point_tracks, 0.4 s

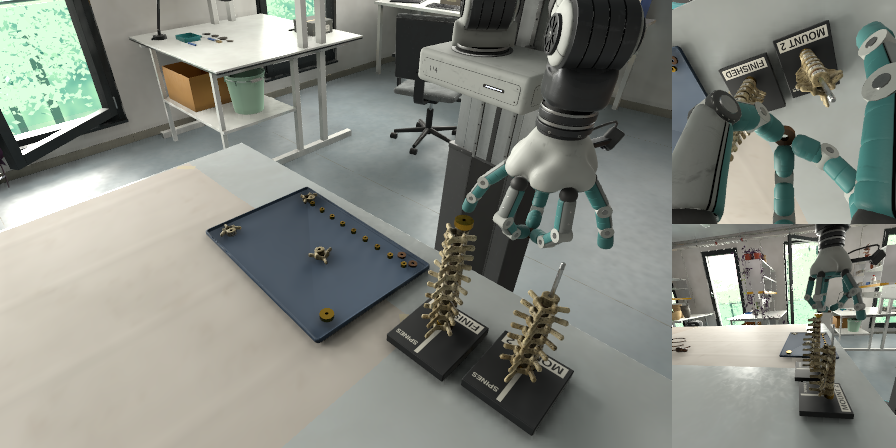R 261 12 584, 1 81 59, -48 52 -70, 13, tips 0 -14 132, 90 -29 145, 9 12 133, -8 12 132, -89 -29 145. Base. Camera 626, -2 -81 -59
0: (554.0, 151.6, 0.513)
1: (530.7, 225.6, 0.595)
2: (526.5, 238.6, 0.572)
3: (0.000, -0.014, 0.132)
4: (0.090, -0.029, 0.145)
5: (0.009, 0.012, 0.133)
6: (-0.008, 0.012, 0.132)
7: (-0.089, -0.029, 0.145)
base: (0.000, 0.000, 0.000)

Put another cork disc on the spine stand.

0: (595.2, 167.0, 0.488)
1: (565.3, 244.9, 0.566)
2: (563.7, 253.7, 0.552)
3: (0.000, -0.011, 0.130)
4: (0.089, -0.029, 0.145)
5: (0.007, 0.009, 0.130)
6: (-0.006, 0.009, 0.130)
7: (-0.090, -0.029, 0.145)
